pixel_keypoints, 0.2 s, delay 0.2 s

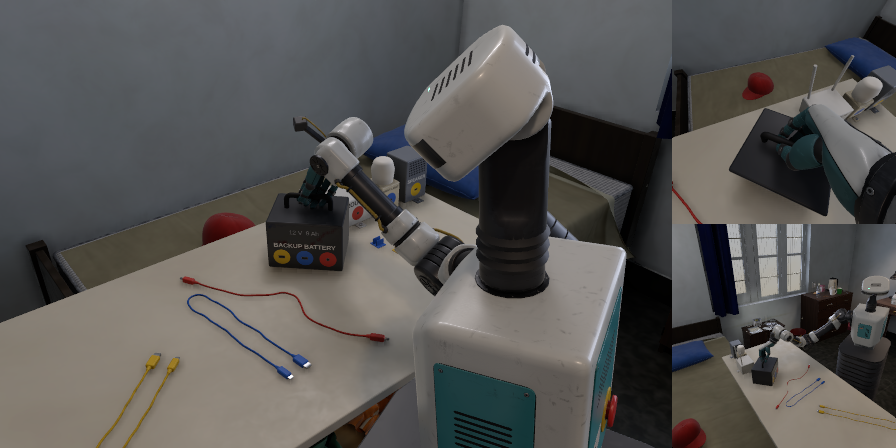R -74 -56 1317, -49 79 36, 7 -37 93, 0, tips 16 45 121, 21 59 126, 3 46 122, -13 49 122, -28 52 110. Base. Camera 767, -1 -86 -51

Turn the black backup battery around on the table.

R487383501460447514463442513t507539471i498470485m502492495r500501500l501497499 B500500500
